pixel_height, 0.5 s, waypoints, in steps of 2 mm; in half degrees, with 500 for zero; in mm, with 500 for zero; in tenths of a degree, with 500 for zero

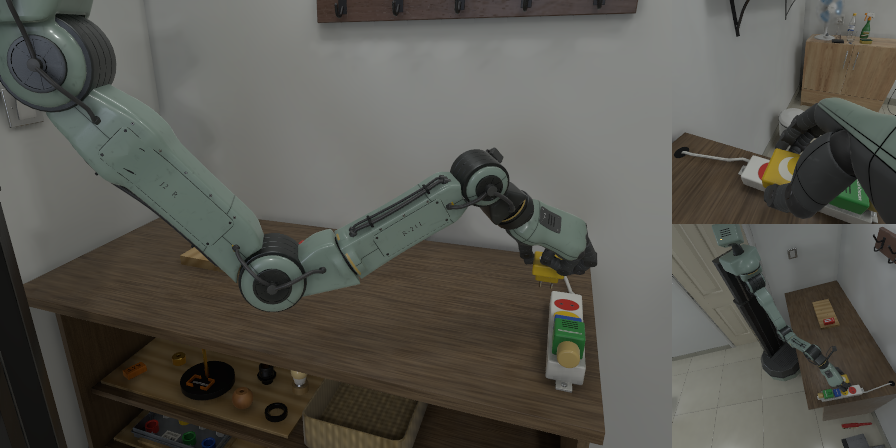R 370 402 842, 18 83 53, 93 2 -36, 45, tips 19 24 148, 31 88 150, 8 88 150, -13 51 67. Base. Camera 1347, -1 36 93, 100 3 0

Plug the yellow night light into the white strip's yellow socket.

R572281456500501499485t506544484i498477495m499478493r500500500 B500500500
